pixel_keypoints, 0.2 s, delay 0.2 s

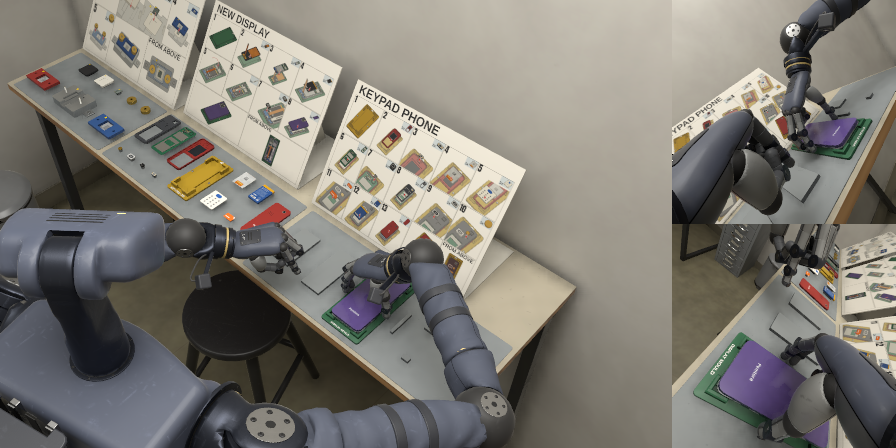R 62 148 1455, -1 68 73, -73 -51 46, 84, tips 16 -3 124, 24 96 125, 7 96 125, -10 40 63, -21 39 58. L -80 89 1435, 57 52 64, -81 47 35, 0, tips 20 -44 81, 17 -47 124, 7 -44 75, -10 -40 66, -22 -39 60. Base. Camera 1177, 0 -69 -72

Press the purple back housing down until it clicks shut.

R534545492552627491511580493t499500500i500500500m500500500r500500502l500500500 Lt500500500i500499500m499500499r500500500l500500500 B500500500
